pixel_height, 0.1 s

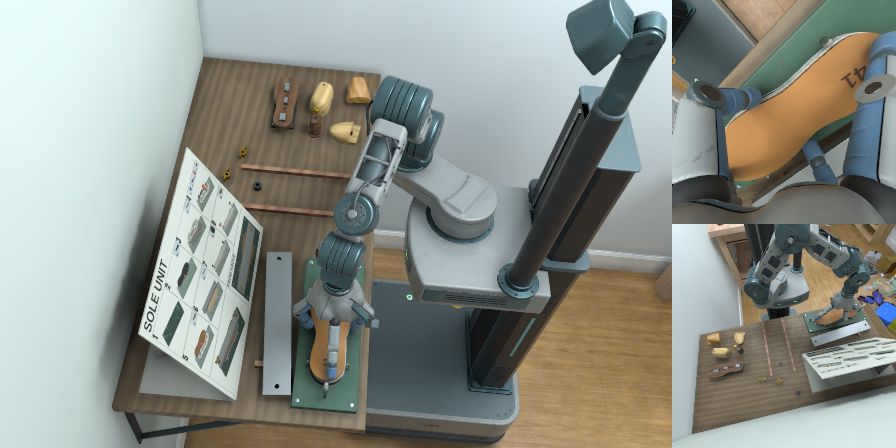R 81 1315 691, 0 100 0, -100 0 1, 75, tips 0 -47 157, 114 0 146, 0 47 158, -114 0 146. Base. Camera 1357, 5 81 58, 100 -7 0

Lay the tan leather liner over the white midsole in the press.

R331322041500500500512t500493500i505500496m500506500r496500496
